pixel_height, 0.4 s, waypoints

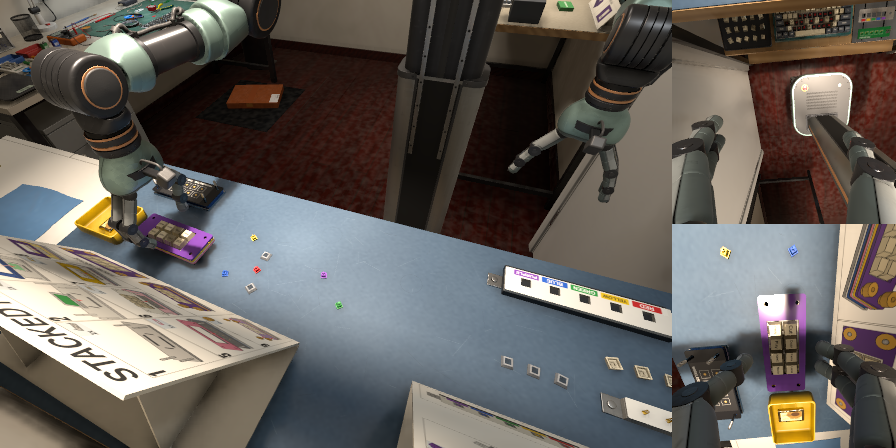R -303 407 380, -1 100 -2, -41 -2 -91, 68, tips 0 -43 146, 12 42 146, -12 42 146. L 389 409 466, 0 100 1, -87 -1 49, 126, tips 0 75 145, 12 -74 147, -12 -74 147. Base. Camera 471, -2 75 67, 100 3 0

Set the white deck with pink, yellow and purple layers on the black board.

R171236022500500500501t500501500i500500500m500500500 L558177062 B500500500
